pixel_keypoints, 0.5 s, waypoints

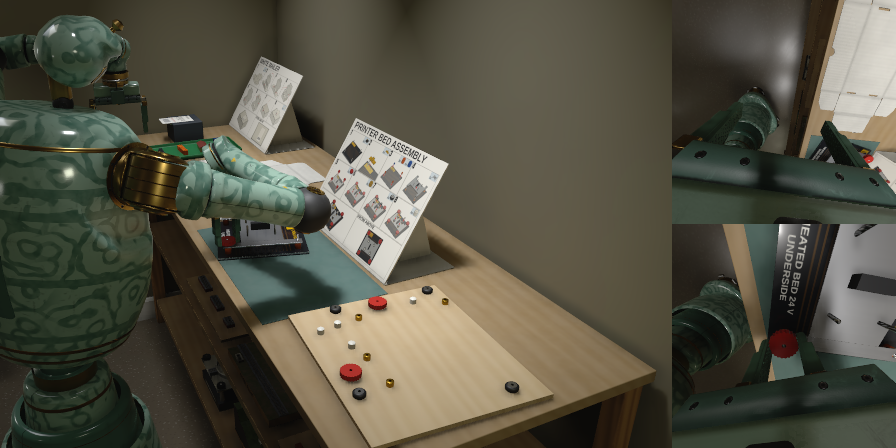R -261 36 1563, -1 91 41, 84 -22 49, 35. L -565 -250 1720, -1 91 41, 94 -13 31, 110. Base. Camera 720, 1 -91 -41

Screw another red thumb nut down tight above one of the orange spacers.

R388452500377526499405517502 L281290500 B500500500
